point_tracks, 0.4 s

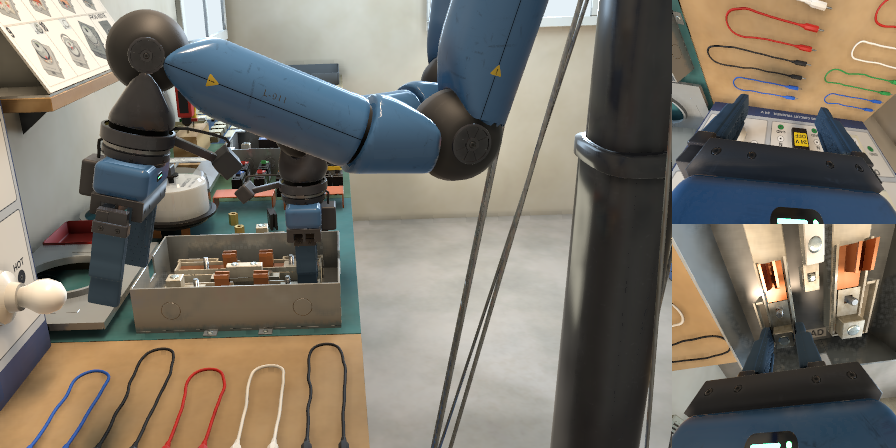R -43 79 1003, 3 94 34, 0 -34 94, 33. L -220 49 677, -21 93 29, 2 30 -95, 94. Base. Camera 475, -3 -94 -35
0: (303.0, 199.6, 0.962)
1: (306.3, 282.1, 0.979)
2: (307.6, 267.7, 1.028)
10: (134.3, 158.0, 0.642)
11: (102.4, 293.2, 0.622)
12: (135.4, 251.8, 0.731)
base: (0.000, 0.000, 0.000)

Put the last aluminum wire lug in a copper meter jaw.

0: (302.9, 186.8, 0.957)
1: (306.1, 269.9, 0.974)
2: (307.6, 256.0, 1.023)
10: (134.5, 157.7, 0.642)
11: (102.5, 292.8, 0.622)
12: (135.5, 251.6, 0.731)
